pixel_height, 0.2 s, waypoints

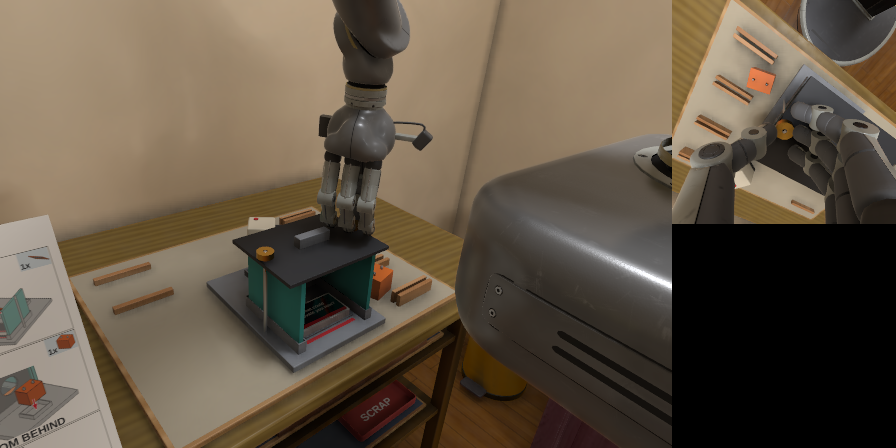R 51 326 678, -1 100 0, -30 0 -95, 18, tips 0 -21 176, 30 17 178, 0 21 179, -30 17 178. Base. Camera 504, 3 45 89, 100 -7 0

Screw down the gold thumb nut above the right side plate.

R352214177500502500498t500501500i500501500m500499500r500501500 B500500500
